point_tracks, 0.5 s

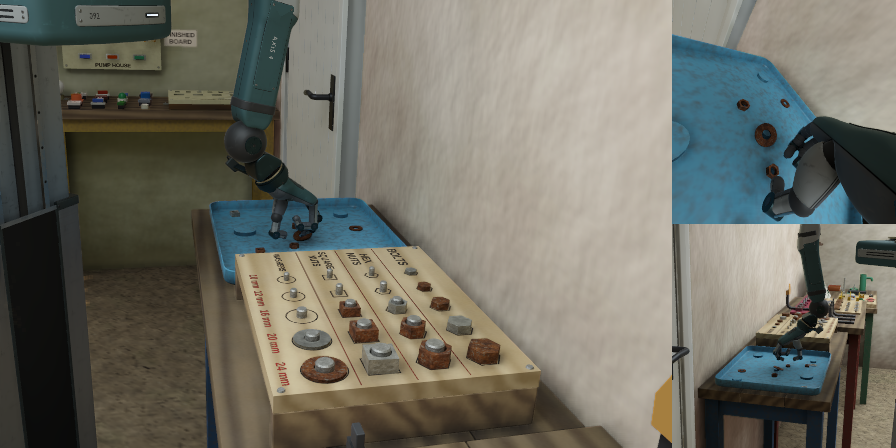R -80 29 1343, -5 95 32, 87 -12 48, 19, tips 16 21 107, 17 67 107, 7 44 74. Base. Camera 486, 5 -95 -32
0: (296.3, 179.4, 1.304)
1: (285.7, 239.1, 1.333)
2: (303.4, 236.5, 1.352)
3: (0.016, 0.021, 0.107)
4: (0.017, 0.067, 0.107)
5: (0.007, 0.044, 0.074)
base: (0.000, 0.000, 0.000)

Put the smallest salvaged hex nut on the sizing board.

0: (295.7, 186.2, 1.309)
1: (286.2, 245.4, 1.339)
2: (301.9, 243.0, 1.355)
3: (0.017, 0.026, 0.106)
4: (0.017, 0.068, 0.108)
5: (0.007, 0.044, 0.075)
